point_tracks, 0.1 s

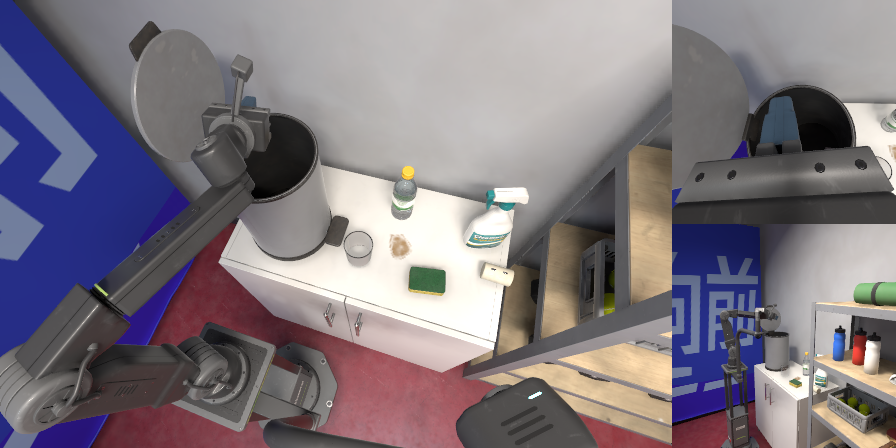R -153 -204 635, 5 -63 78, 100 10 1, 0. Camera 973, -8 -45 -89
0: (229.9, 138.1, 0.542)
1: (243.2, 107.6, 0.635)
2: (254.4, 108.8, 0.636)

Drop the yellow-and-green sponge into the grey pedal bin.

0: (253.3, 157.5, 0.561)
1: (266.9, 125.7, 0.656)
2: (284.3, 130.4, 0.656)
